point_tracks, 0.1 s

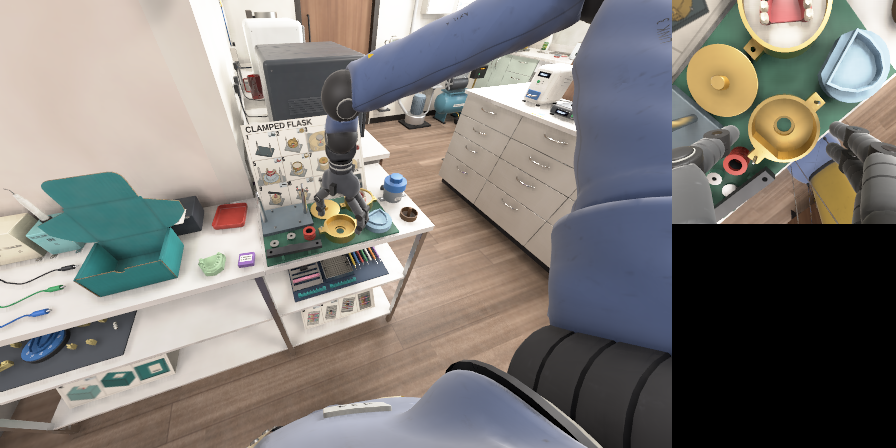R 14 -18 712, 1 71 70, 87 34 -36, 117, tips 0 -71 177, 15 69 178, -15 69 178. Camera 558, 0 -71 -71
0: (339.6, 186.0, 0.628)
1: (321.0, 210.2, 0.737)
2: (358.9, 224.7, 0.688)
3: (0.000, -0.071, 0.177)
4: (0.015, 0.069, 0.178)
5: (-0.015, 0.069, 0.178)

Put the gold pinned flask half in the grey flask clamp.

0: (339.4, 191.2, 0.640)
1: (321.0, 214.0, 0.750)
2: (358.5, 228.7, 0.701)
